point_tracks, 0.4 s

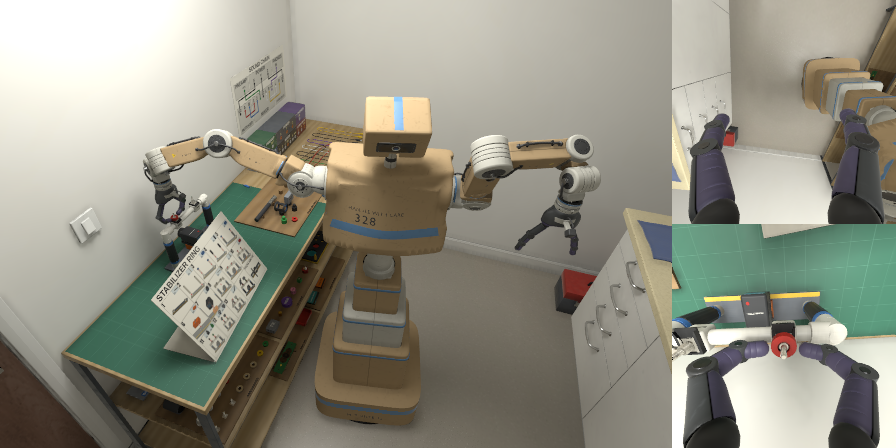R -609 -21 1500, -1 76 65, -44 58 -69, 31, tips 0 -24 130, 0 24 131. L 597 70 1131, -1 76 65, -99 -9 9, 126, tips 0 75 146, 0 -74 147. Base. Camera 1164, 1 -76 -65
0: (164.9, 191.6, 1.423)
1: (178.2, 213.7, 1.518)
2: (168.5, 221.4, 1.483)
3: (0.000, -0.024, 0.130)
4: (0.000, 0.024, 0.131)
10: (561.0, 214.8, 1.053)
11: (518.5, 245.2, 1.138)
12: (572.0, 249.9, 1.125)
13: (0.000, 0.075, 0.146)
14: (0.000, -0.074, 0.147)
base: (0.000, 0.000, 0.000)

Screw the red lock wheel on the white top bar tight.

0: (164.8, 191.6, 1.422)
1: (172.4, 213.7, 1.517)
2: (174.4, 221.5, 1.482)
10: (561.0, 214.9, 1.053)
11: (518.6, 245.2, 1.138)
12: (572.0, 249.9, 1.125)
